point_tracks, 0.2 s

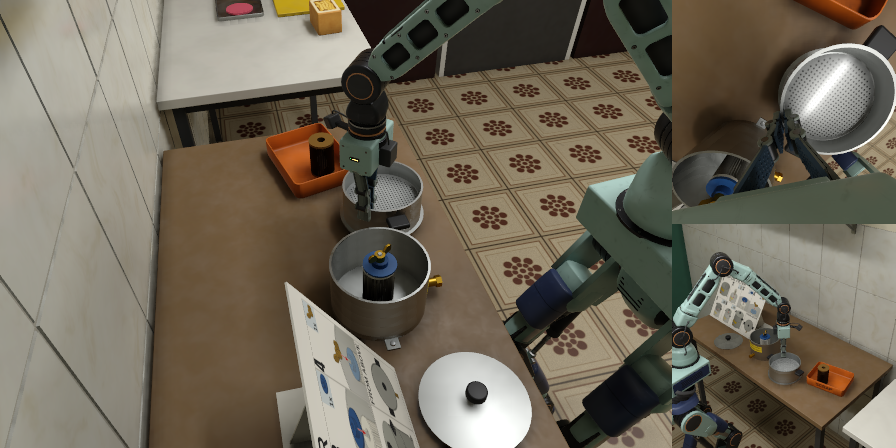R 58 -28 1000, 3 72 70, 47 -63 62, 3. Camera 761, -3 -72 -70
0: (365.6, 158.3, 0.917)
1: (362.3, 212.1, 0.993)
2: (367.6, 204.7, 1.008)

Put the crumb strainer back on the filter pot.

0: (365.8, 155.6, 0.913)
1: (362.7, 209.3, 0.990)
2: (367.2, 203.0, 1.002)
